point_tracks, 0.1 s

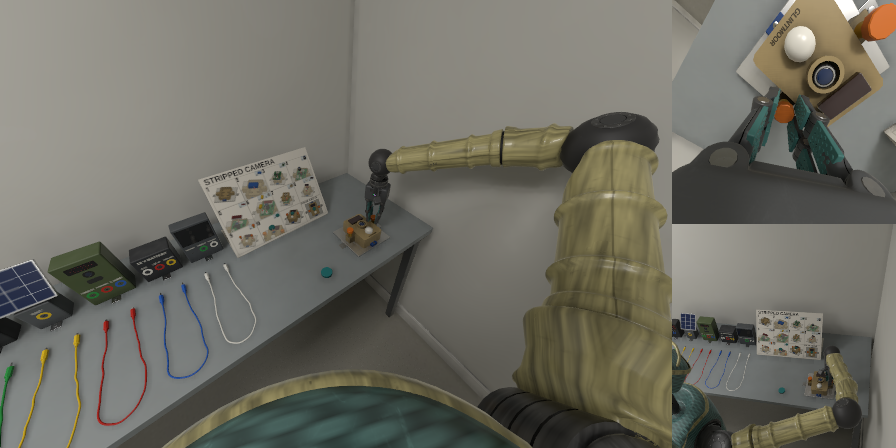R 152 -33 898, 0 75 67, -90 -29 32, 22. Base. Head -14 42. Camera 652, 0 -74 -67
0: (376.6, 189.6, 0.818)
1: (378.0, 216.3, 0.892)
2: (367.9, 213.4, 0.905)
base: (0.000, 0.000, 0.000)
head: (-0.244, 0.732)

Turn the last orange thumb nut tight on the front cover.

0: (376.3, 189.3, 0.819)
1: (376.3, 216.4, 0.891)
2: (369.0, 212.9, 0.908)
base: (0.000, 0.000, 0.001)
